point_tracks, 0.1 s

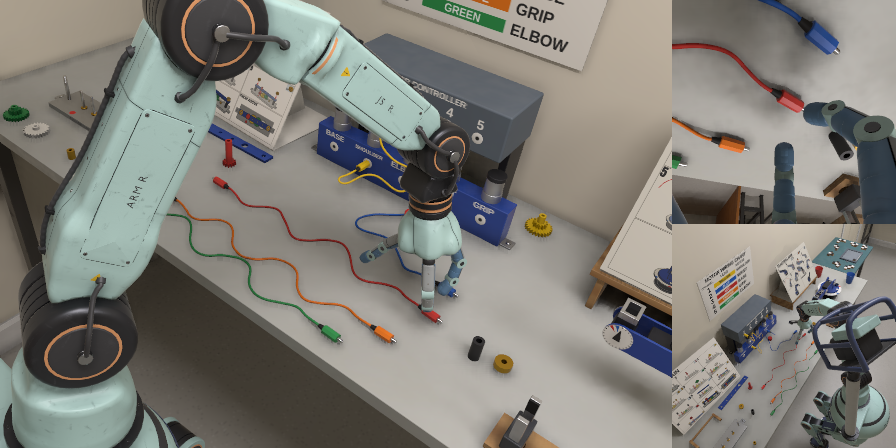R 140 104 953, 6 83 55, 79 30 -53, 97, tips 0 -117 123, 23 14 147, -22 13 147. Base. Camera 729, 8 -77 -64
0: (428.1, 226.0, 0.887)
1: (393.8, 277.7, 0.984)
2: (460.3, 304.9, 0.921)
3: (0.000, -0.117, 0.123)
4: (0.023, 0.014, 0.147)
5: (-0.022, 0.013, 0.147)
base: (0.000, 0.000, 0.000)

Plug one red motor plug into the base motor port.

0: (428.0, 225.6, 0.887)
1: (394.6, 277.7, 0.983)
2: (459.4, 304.0, 0.922)
3: (0.000, -0.116, 0.122)
